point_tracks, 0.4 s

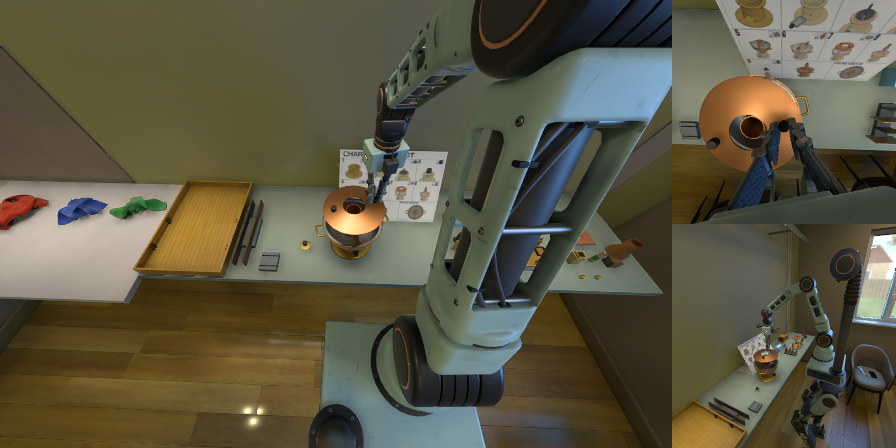R 119 -86 677, -1 58 82, 97 -21 15, 16. Base. Camera 1493, 0 -58 -81
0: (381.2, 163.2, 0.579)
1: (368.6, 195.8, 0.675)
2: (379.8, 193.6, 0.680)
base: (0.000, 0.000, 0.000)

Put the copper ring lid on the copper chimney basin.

0: (379.9, 174.0, 0.610)
1: (369.5, 203.2, 0.706)
2: (375.7, 202.1, 0.710)
